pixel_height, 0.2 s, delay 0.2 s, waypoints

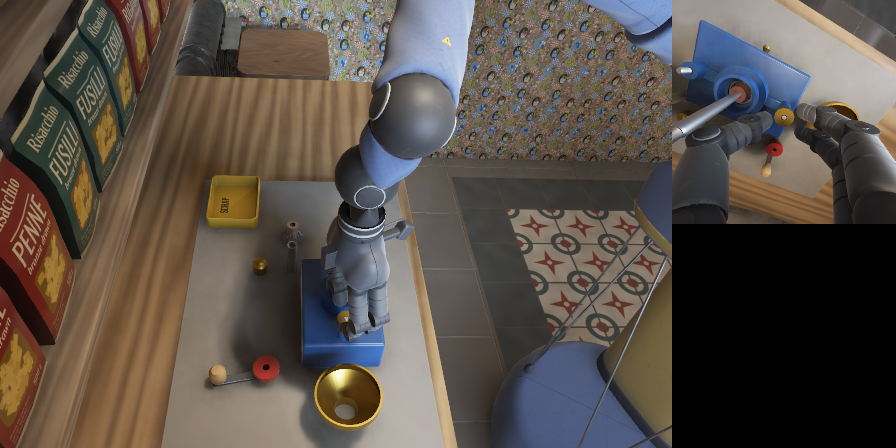R 66 691 490, 0 100 0, 43 0 -90, 29, tips 0 -26 177, 15 25 178, -15 25 178. Camera 843, 5 72 69, 100 -7 0

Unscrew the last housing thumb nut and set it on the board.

R346316132500499500499t500501500i500500500m500500500
